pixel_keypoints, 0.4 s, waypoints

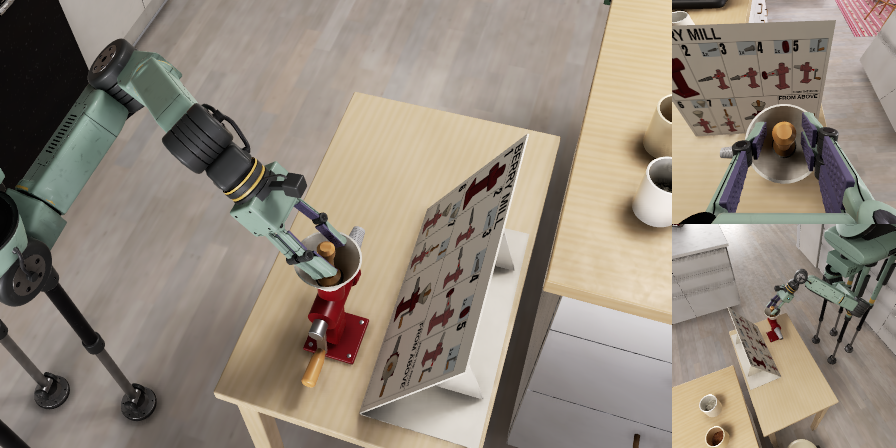R -14 40 1091, 67 61 42, -39 77 -51, 44. Base. Camera 1178, -5 -57 -82

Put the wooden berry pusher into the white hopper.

R405419468477475470457529469 B500500500
